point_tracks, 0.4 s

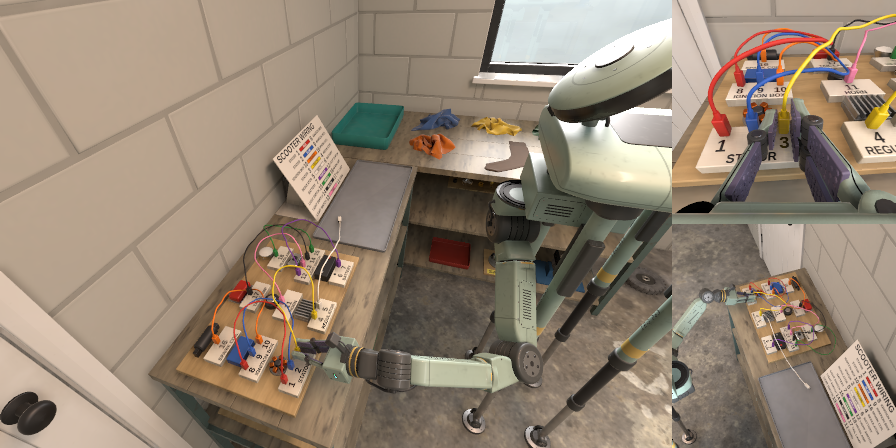R -86 316 796, -84 6 53, 40 -60 69, 15. Base. Camera 812, -5 -76 -64
0: (341.5, 357.8, 0.732)
1: (297.0, 355.9, 0.784)
2: (303.6, 343.7, 0.808)
base: (0.000, 0.000, 0.000)

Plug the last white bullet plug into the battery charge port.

0: (344.3, 358.8, 0.728)
1: (298.2, 359.2, 0.776)
2: (307.0, 342.5, 0.808)
